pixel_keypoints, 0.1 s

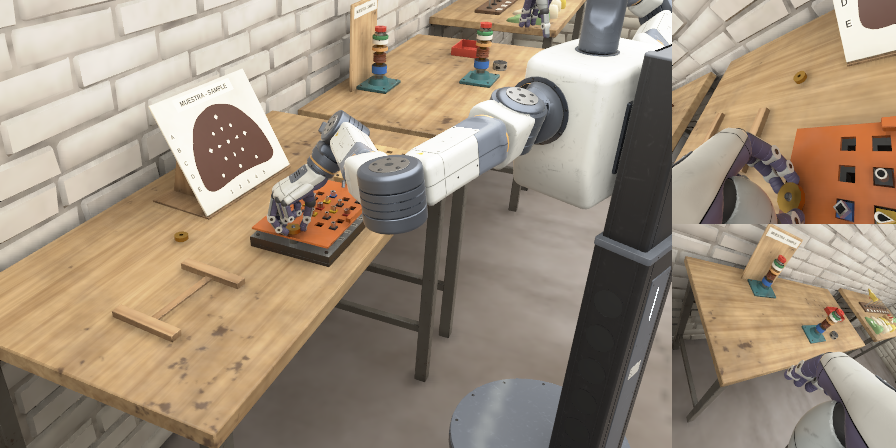R 511 -505 1712, -1 87 49, -24 -48 85, 96, tips 15 -12 123, 21 106 124, 4 106 125, -13 107 122, -28 104 102. L -88 4 1346, 0 87 49, 98 -9 17, 21, tips 15 -26 124, 25 -61 126, 5 -62 125, -10 -40 58, -21 -40 53. Base. Camera 726, 0 -87 -49

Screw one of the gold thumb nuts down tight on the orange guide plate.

R704139500 L455421499462503495451500505t503472491i496517494m500511495r500499498l500499499
